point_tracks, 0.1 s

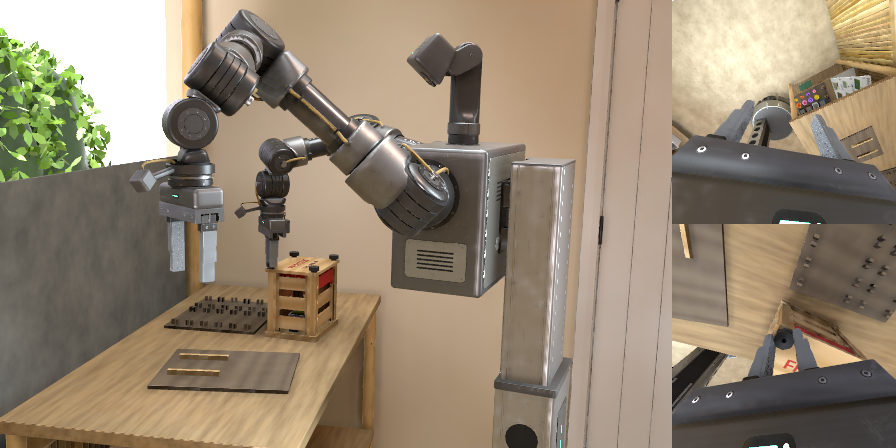R -172 100 2058, -3 99 15, -35 -15 92, 26. L -209 64 1119, -1 99 15, -62 -12 77, 80. Base. Camera 618, 2 -99 -15
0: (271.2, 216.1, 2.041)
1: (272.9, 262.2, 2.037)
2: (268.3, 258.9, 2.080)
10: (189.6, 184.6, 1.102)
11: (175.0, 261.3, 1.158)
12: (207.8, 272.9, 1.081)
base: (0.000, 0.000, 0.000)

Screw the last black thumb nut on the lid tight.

0: (271.1, 218.7, 2.042)
1: (270.9, 263.9, 2.050)
2: (270.1, 262.4, 2.069)
10: (189.2, 184.8, 1.102)
11: (174.7, 261.4, 1.158)
12: (207.4, 273.1, 1.081)
